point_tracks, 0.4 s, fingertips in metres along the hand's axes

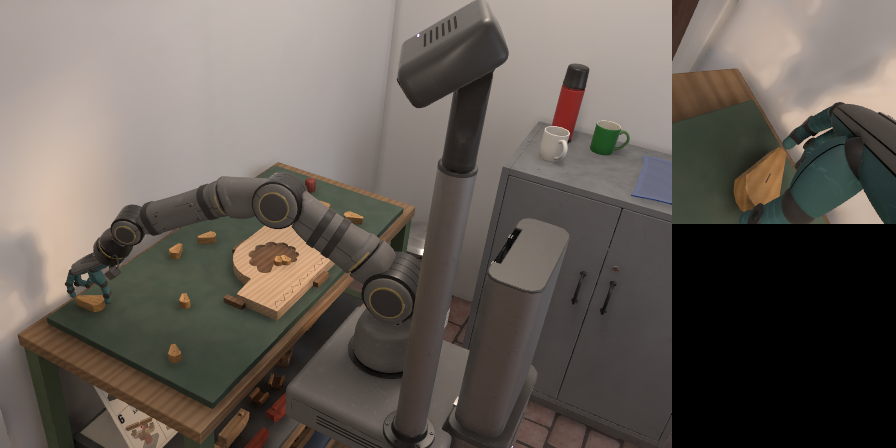R -517 151 1393, -7 84 53, -98 -15 11, 44, tips 13 0 105, 12 77 105, 6 37 62. Base. Camera 948, 7 -84 -53
0: (80.8, 248.0, 1.329)
1: (103.0, 297.6, 1.389)
2: (74.1, 292.7, 1.396)
3 thumb: (0.013, 0.000, 0.105)
4 index: (0.012, 0.077, 0.105)
5 middle: (0.006, 0.037, 0.062)
base: (0.000, 0.000, 0.000)

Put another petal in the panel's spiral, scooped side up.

0: (81.1, 250.3, 1.332)
1: (101.2, 299.3, 1.393)
2: (76.4, 295.1, 1.399)
3 thumb: (0.013, 0.005, 0.105)
4 index: (0.013, 0.070, 0.105)
